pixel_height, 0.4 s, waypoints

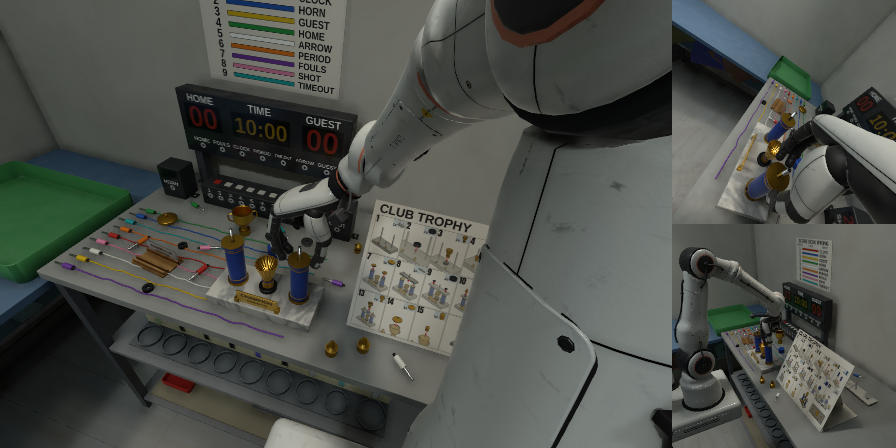R -40 464 473, 1 100 -1, -90 2 43, 50, tips 21 29 177, 34 101 179, 9 100 178, -14 61 80, -31 59 73. Base. Camera 634, 5 62 78, 100 -8 0

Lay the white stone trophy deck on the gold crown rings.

R303225248500500500513t501492500i500509500m500511500r500497509l500498509 B500499500
